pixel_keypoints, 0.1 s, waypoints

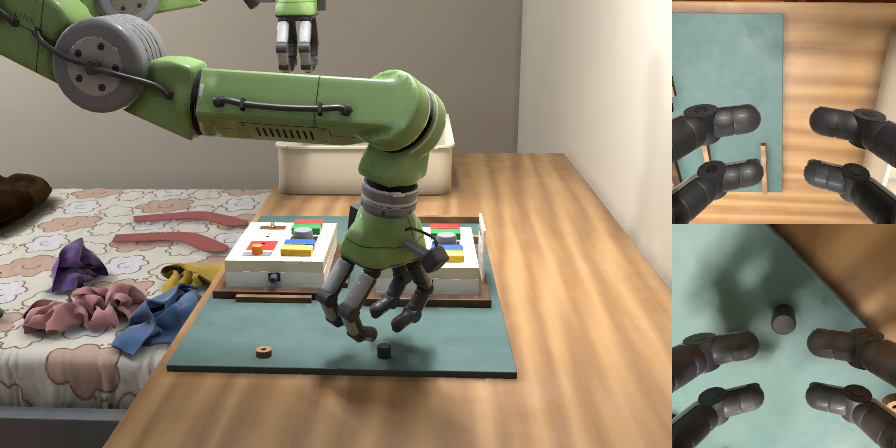R 41 120 1041, -9 91 40, -77 19 -61, 26, tips 18 -21 131, 18 21 131, -18 21 131, -18 -21 131. L -63 -256 1565, 2 96 27, 10 -27 96, 26, tips 18 21 131, 18 -21 131, -18 -20 130, -18 21 131. Base. Camera 430, -2 -96 -27

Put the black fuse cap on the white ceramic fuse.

R549526501549662499523677502t500500500i500500500m500500500r500500500 L460166500464272502460277499i500500500m500500500r500500500 B500500500
